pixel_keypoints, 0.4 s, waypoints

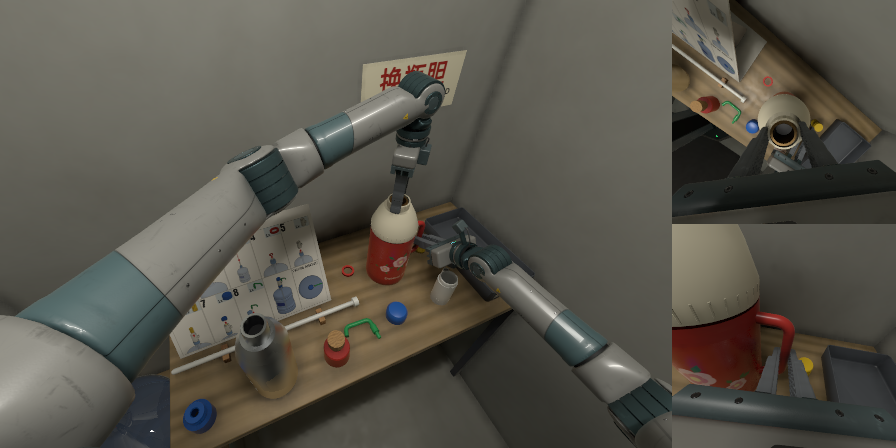R 255 45 885, -37 -18 91, 90 -31 31, 15. L 158 -60 718, 0 70 71, 35 -67 66, 56. Base. Camera 766, 0 -70 -71

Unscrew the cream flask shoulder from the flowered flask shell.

R608534499578521502583518496 L569403500563446511559483487 B500499500
